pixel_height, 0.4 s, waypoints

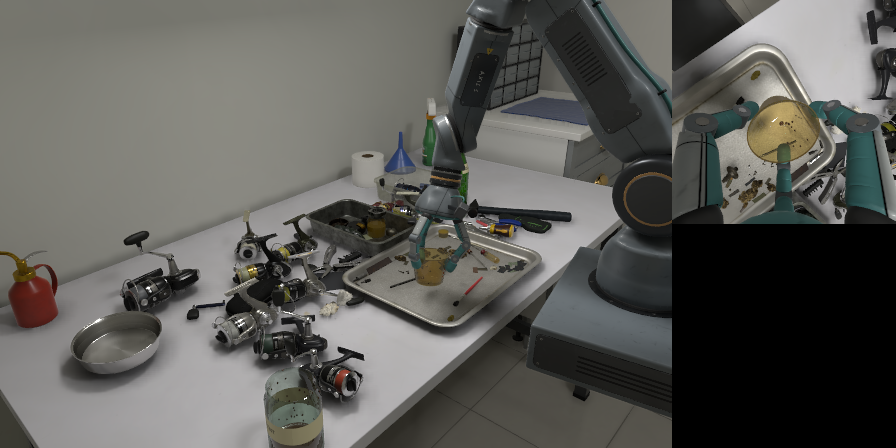R 165 515 943, -20 94 -28, -94 -11 31, 64, tips 0 -40 146, 34 20 146, -35 20 146. Camera 619, -2 41 91, 100 4 0

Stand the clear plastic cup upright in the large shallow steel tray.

R433274061511488501485t500507498i495497499m508493498
